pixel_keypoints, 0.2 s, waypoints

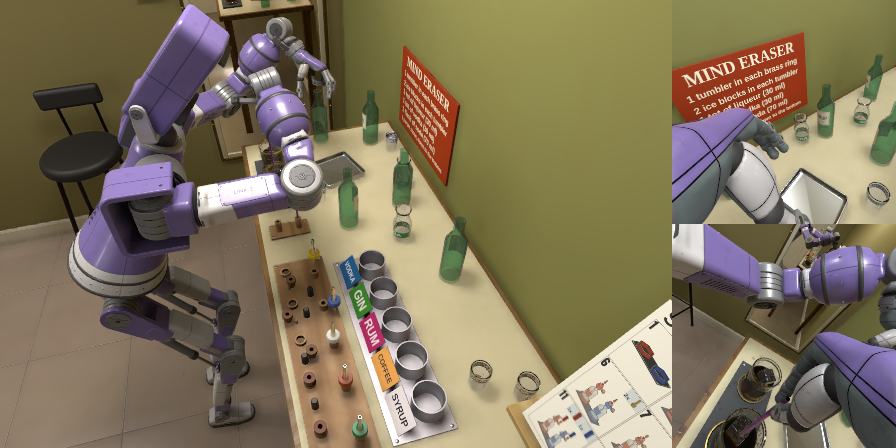R -199 -275 1312, 3 70 71, -18 -69 70, 0, tips 15 37 124, 16 53 126, 6 45 64, -10 42 57. L -66 -408 1428, 2 94 33, -100 -1 8, 74, tips 15 -2 124, 23 -91 126, 7 -91 126, -10 -40 66. Base. Camera 956, -4 -72 -69

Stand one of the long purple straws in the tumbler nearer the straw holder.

R423311497428369499428363499t501509497i501491497m500500500r500500500 L477247500463307500494306500t500501500i500500500m500500500r500500500 B500500500
